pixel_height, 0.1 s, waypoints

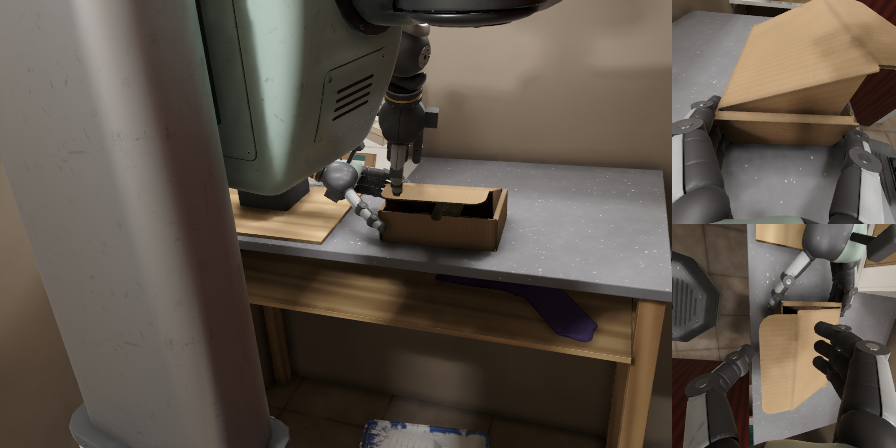R 73 435 1051, -4 95 31, 23 -29 93, 69, tips 0 -44 145, 23 42 147, 0 43 146, -23 42 146. L 58 554 1152, 82 48 -32, -37 1 -93, 126, tips 0 77 144, 23 -74 145, 0 -72 145, -23 -72 146. Base. Camera 594, -4 45 89, 100 9 0

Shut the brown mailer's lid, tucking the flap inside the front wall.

R400179140496500501501t500500500i500500500m500500500r500500500 L390207040499500500492t500467508i500507503m500529506r500530505 B500500500
